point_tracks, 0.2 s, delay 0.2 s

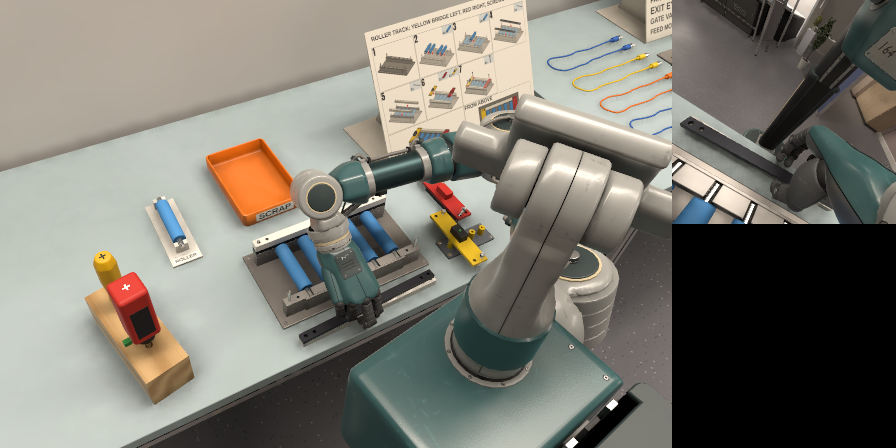R 40 139 993, 3 62 78, 50 67 -55, 27, tips 15 26 124, 23 68 126, 6 68 126, -10 40 66, -21 39 59. Base. Camera 865, 6 -66 -75
0: (359.0, 265.5, 0.899)
1: (351.6, 295.4, 1.006)
2: (366.0, 316.2, 0.980)
3: (0.015, 0.026, 0.124)
4: (0.023, 0.068, 0.126)
5: (0.006, 0.068, 0.126)
6: (-0.010, 0.040, 0.066)
7: (-0.021, 0.039, 0.059)
base: (0.000, 0.000, 0.000)

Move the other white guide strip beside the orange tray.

0: (360.7, 237.3, 0.860)
1: (353.7, 270.7, 0.968)
2: (366.8, 294.7, 0.939)
3: (0.015, 0.024, 0.124)
4: (0.023, 0.070, 0.126)
5: (0.006, 0.069, 0.126)
7: (-0.021, 0.039, 0.060)
